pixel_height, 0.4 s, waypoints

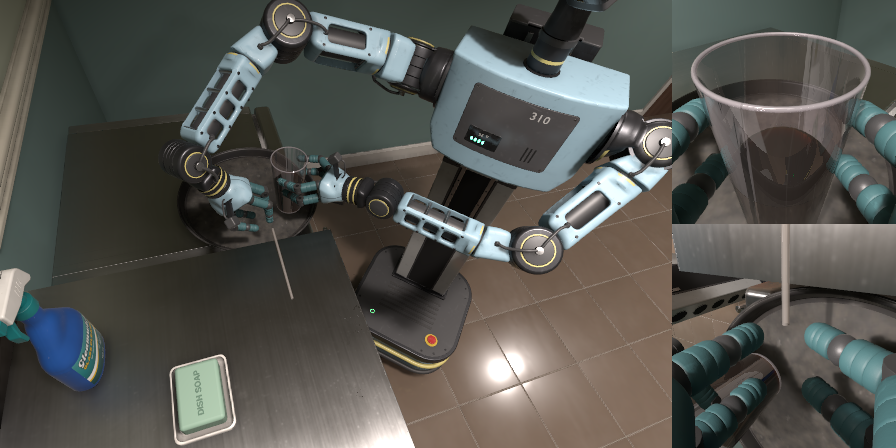R -101 677 531, 50 85 16, -81 53 -27, 22, tips 19 -19 131, 19 19 131, -19 19 131, -19 -19 131. L -32 655 638, -88 21 42, 43 0 90, 71, tips 19 42 131, 19 -45 131, -19 -41 131, -19 38 131. Camera 785, 8 79 61, 100 -10 0

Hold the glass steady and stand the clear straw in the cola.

R258215108500500500501t500500500i500499500m500500500r500500501 L294180113500500500485t500481498i500531496m500531493r500470493
